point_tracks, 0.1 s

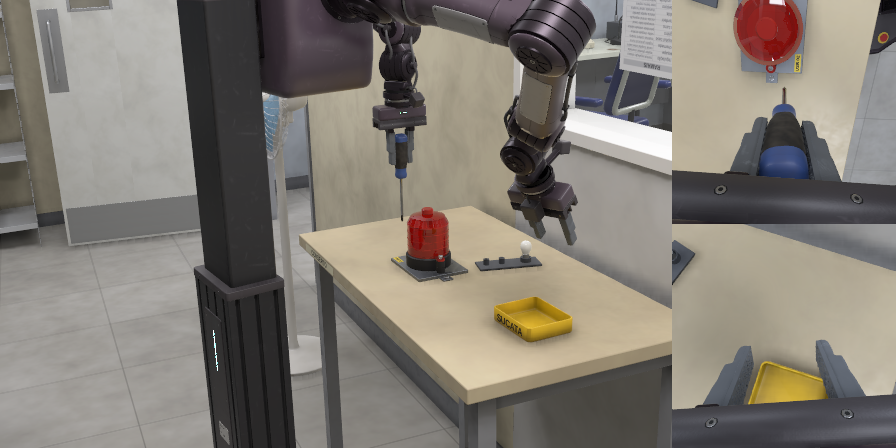R 409 19 1599, 40 70 59, 70 18 -69, 55. L 145 -148 1925, 5 95 31, -95 14 -27, 29. Base. Camera 1476, -5 -95 -31
0: (537.2, 186.5, 1.528)
1: (536.8, 229.4, 1.625)
2: (572.3, 236.9, 1.573)
10: (398.0, 104.0, 1.888)
11: (389.4, 158.4, 1.918)
12: (409.7, 155.8, 1.932)
base: (0.000, 0.000, 0.000)

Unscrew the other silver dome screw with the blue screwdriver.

0: (537.3, 186.6, 1.528)
1: (536.9, 229.4, 1.625)
2: (572.4, 237.1, 1.573)
10: (394.9, 108.0, 1.891)
11: (392.2, 161.3, 1.926)
12: (400.8, 160.4, 1.930)
